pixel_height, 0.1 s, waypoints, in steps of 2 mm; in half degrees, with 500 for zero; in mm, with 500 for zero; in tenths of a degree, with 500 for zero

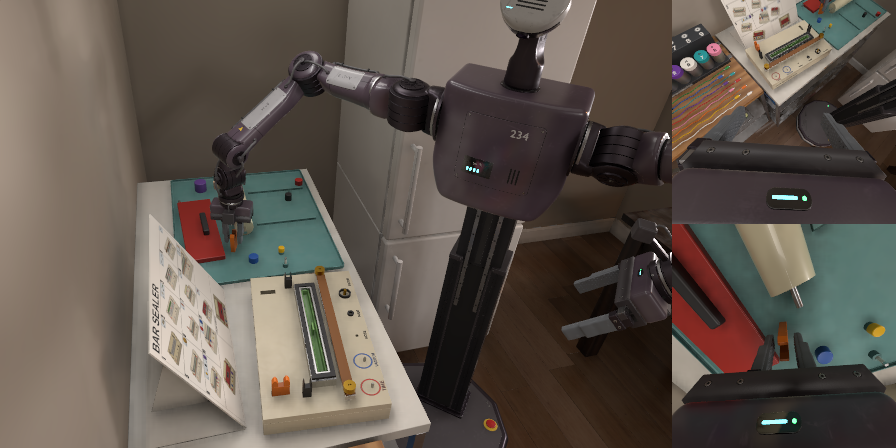R -239 907 1210, 0 100 0, 100 0 -7, 28. L 410 542 589, -59 74 33, 49 0 87, 110. Base. Camera 1830, 4 57 82, 100 -6 0

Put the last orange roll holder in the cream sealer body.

R233237462500500499482 L578306644 B499500500
